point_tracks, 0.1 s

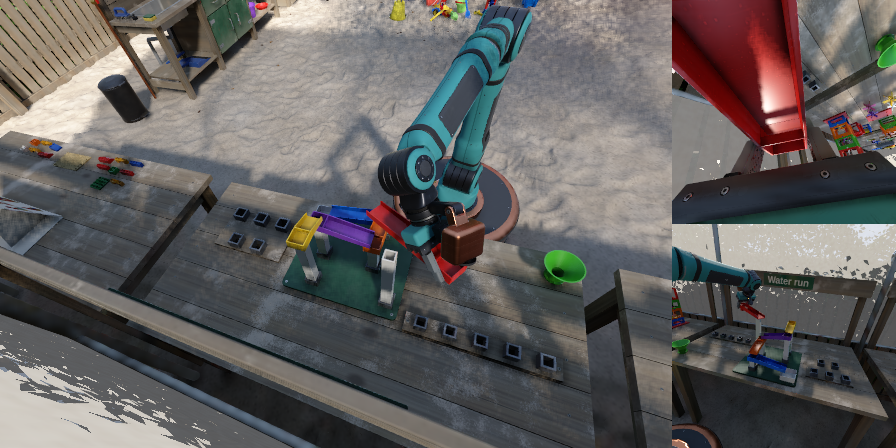R 233 90 632, 46 84 30, 79 -54 29, 50. Camera 893, -11 -58 -81
0: (425.8, 217.7, 0.596)
1: (435.3, 276.1, 0.622)
2: (458.3, 256.8, 0.642)

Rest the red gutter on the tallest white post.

0: (402.6, 206.7, 0.578)
1: (423.3, 262.0, 0.609)
2: (437.9, 242.1, 0.632)
